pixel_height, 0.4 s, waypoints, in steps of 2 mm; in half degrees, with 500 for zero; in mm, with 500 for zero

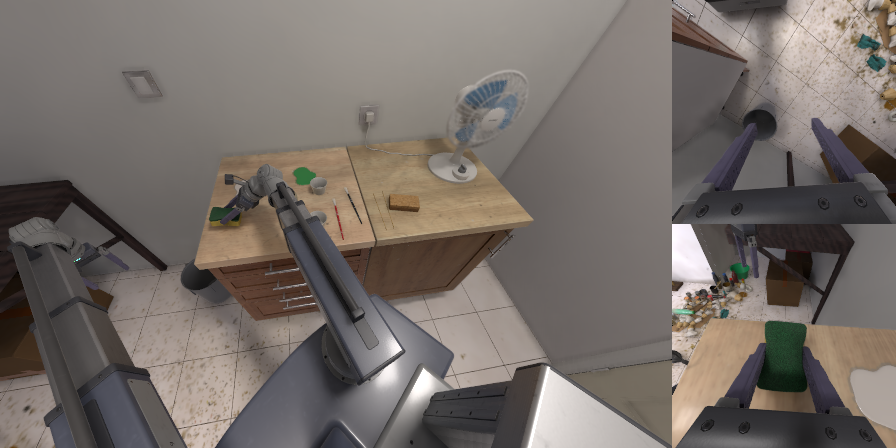R -385 606 528, -77 63 -9, -12 0 99, 50. L -742 694 338, 0 100 0, -65 0 -76, 80. Camera 1524, 0 78 63, 100 0 0

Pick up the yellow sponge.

R224200459501534500497 L109275415
